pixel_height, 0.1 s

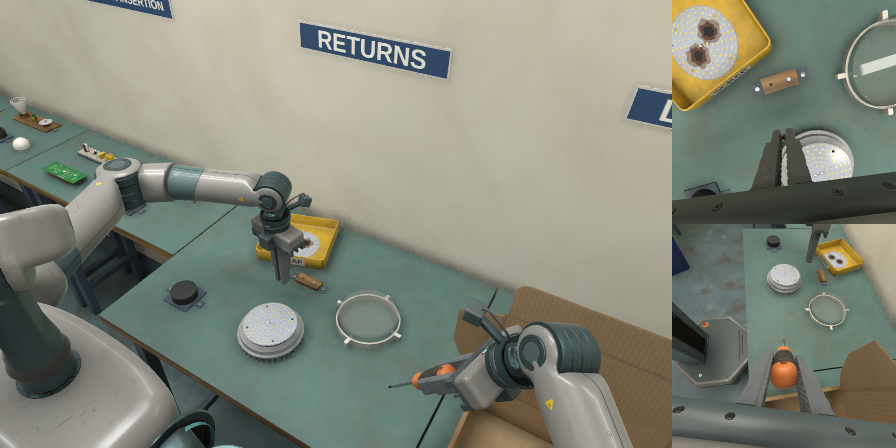R 151 696 461, -39 82 42, 74 0 68, 32. L -142 879 874, 0 100 1, 75 0 -66, 8. Base. Camera 968, -1 63 78, 100 1 0

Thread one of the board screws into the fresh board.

R434377272500500500468 L269289089499442501493 B500500500
